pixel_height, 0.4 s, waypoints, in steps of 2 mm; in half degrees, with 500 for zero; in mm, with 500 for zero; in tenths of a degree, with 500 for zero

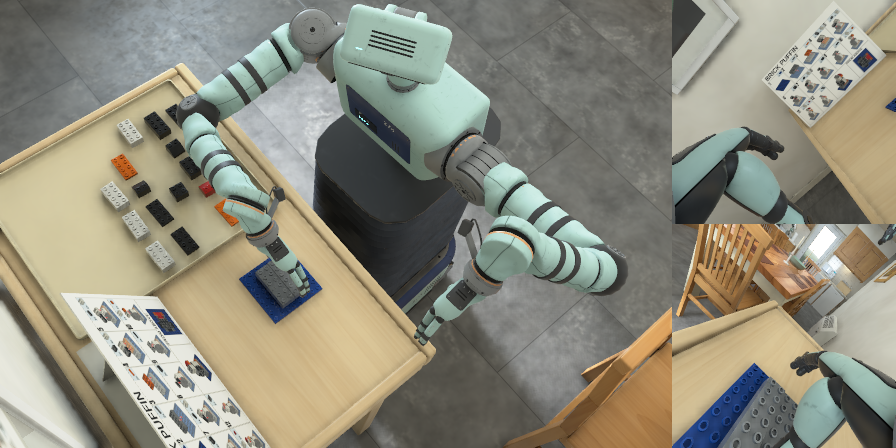R -4 1412 599, 5 100 3, 64 0 -77, 81, tips 13 -23 96, 17 101 97, 3 102 97. L 260 1175 417, 0 100 0, 72 0 69, 81, tips 13 10 103, 18 -89 104, 3 -90 105. Base. Camera 2324, 6 89 45, 100 -7 0

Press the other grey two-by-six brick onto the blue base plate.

R286269456500500500488t500511507i495489507m502439478 L439317574 B500500500
